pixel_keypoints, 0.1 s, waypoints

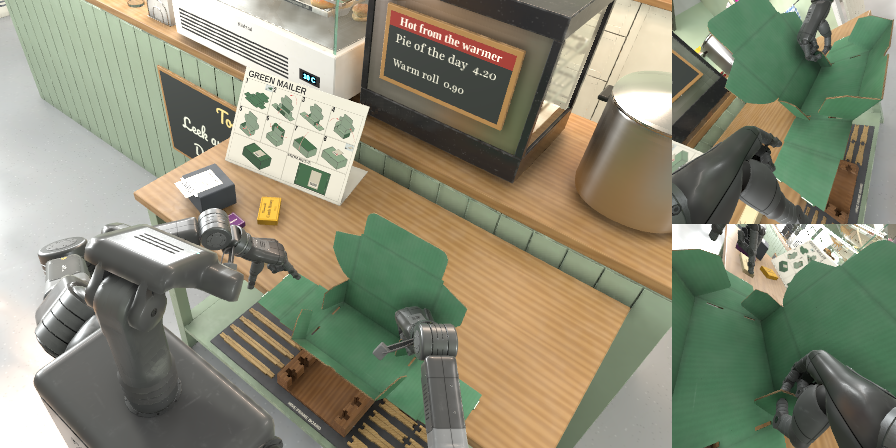R 158 266 1242, 5 62 79, -23 -76 61, 0, tips 17 33 108, 20 47 106, 7 45 63, -10 43 56, -22 42 50. L -150 137 1331, 5 70 72, -97 19 -12, 71, tips 15 12 123, 16 -104 124, 7 -44 75, -10 -40 66, -21 -39 59. Base. Camera 1896, 5 -72 -70

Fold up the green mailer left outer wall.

R571633501570679499567664503t501515489i504483485m500500500r500500500l500500500 L421534492412586498451579487t500500500i500499500m500500500r500500500l501500500 B501500500
